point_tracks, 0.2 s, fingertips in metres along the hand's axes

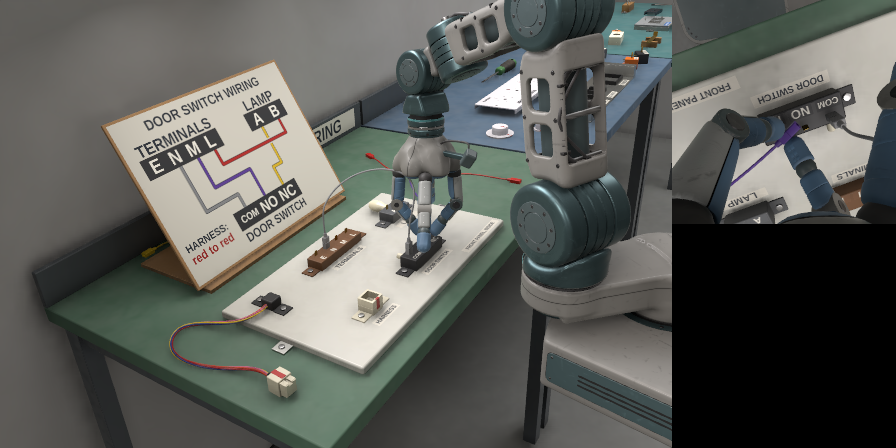R 156 3 1112, 6 94 33, -98 0 18, 7, tips 0 -13 157, 120 0 141, 0 14 157, -121 0 141. Base. Camera 601, -8 -88 -47
0: (425.3, 156.5, 1.072)
1: (434.0, 224.9, 1.109)
2: (418.0, 224.8, 1.114)
3 thumb: (0.000, -0.013, 0.157)
4 index: (0.120, 0.000, 0.141)
5 middle: (0.000, 0.014, 0.157)
6 ring: (-0.121, 0.000, 0.141)
base: (0.000, 0.000, 0.000)

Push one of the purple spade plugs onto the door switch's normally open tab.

0: (425.0, 159.5, 1.075)
1: (433.0, 227.6, 1.112)
2: (418.4, 227.5, 1.117)
3 thumb: (0.000, -0.013, 0.158)
4 index: (0.120, 0.000, 0.142)
5 middle: (0.000, 0.012, 0.157)
6 ring: (-0.122, 0.000, 0.140)
